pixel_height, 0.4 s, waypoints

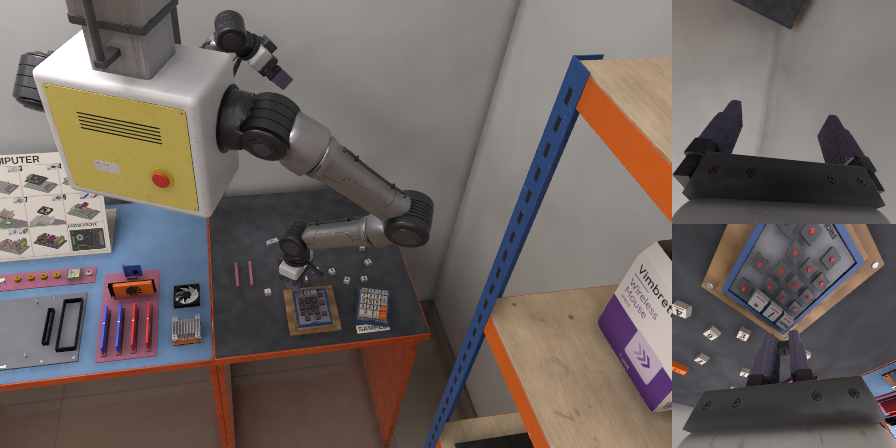R -29 1235 1026, -1 100 0, -45 0 -89, 15. L -101 781 1352, 61 74 28, -43 1 90, 94. Base. Camera 1298, 5 70 71, 100 -7 0

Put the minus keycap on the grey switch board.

R319283063500435499495 L276071517 B500500500
